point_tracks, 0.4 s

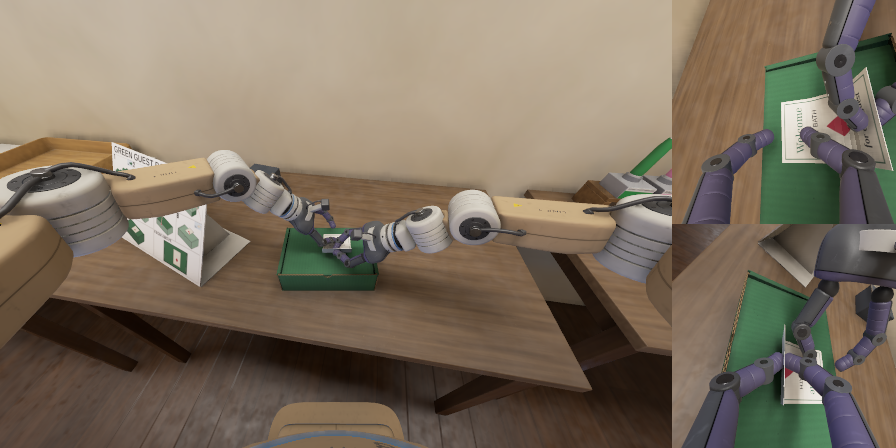R 4 65 568, -71 24 66, 0 -94 34, 0, tips 0 -6 145, 0 5 146. L -12 19 625, 58 36 73, 2 89 -45, 27, tips 0 25 148, 0 -18 147. Base. Head 0 44. Camera 558, 0 -72 -70
0: (376.1, 240.0, 0.489)
1: (336.7, 252.6, 0.565)
2: (336.7, 244.9, 0.572)
3: (0.000, -0.006, 0.145)
4: (0.000, 0.005, 0.146)
10: (300.9, 213.2, 0.538)
11: (330.8, 237.6, 0.615)
12: (330.6, 222.5, 0.636)
13: (0.000, 0.025, 0.148)
14: (0.000, -0.018, 0.147)
base: (0.000, 0.000, 0.000)
head: (0.002, 0.768)

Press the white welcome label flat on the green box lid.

0: (375.8, 237.4, 0.490)
1: (336.8, 252.3, 0.564)
2: (336.8, 244.7, 0.572)
3: (0.000, -0.001, 0.143)
4: (0.000, -0.004, 0.142)
10: (300.9, 218.8, 0.541)
11: (330.7, 241.5, 0.619)
12: (330.6, 228.0, 0.638)
13: (0.000, 0.019, 0.146)
14: (0.000, -0.019, 0.146)
